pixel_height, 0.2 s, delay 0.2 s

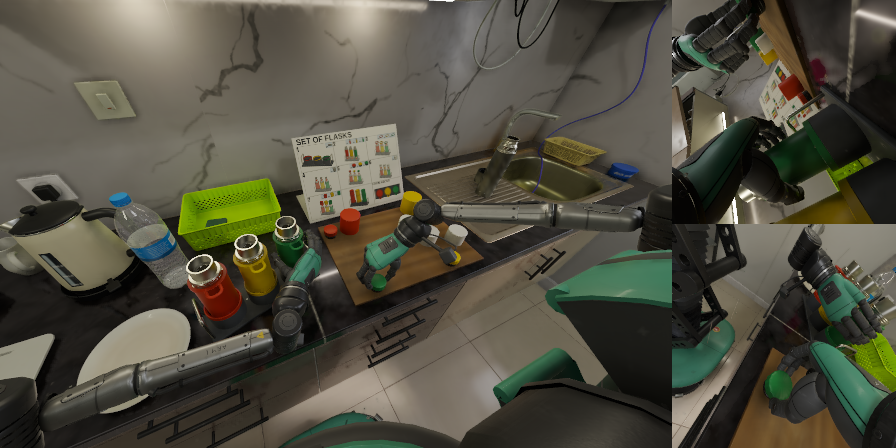R 119 507 342, 0 100 0, -95 0 -30, 40, tips 15 19 124, 24 73 125, 6 74 125, -10 40 66, -21 39 60. L -106 434 383, -57 8 82, -82 0 -57, 75, tips 15 -2 125, 21 -92 125, 4 -92 125, -13 -92 122, -27 -94 107. Base. Head -23 40. Camera 549, 1 67 74, 100 -1 0

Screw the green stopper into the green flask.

R380267094500499500482t503535489i498482495m499483494r500500495l501501496 L291248116500500500501t500500500i500500500m500500500r500500500l500499500 B500500500
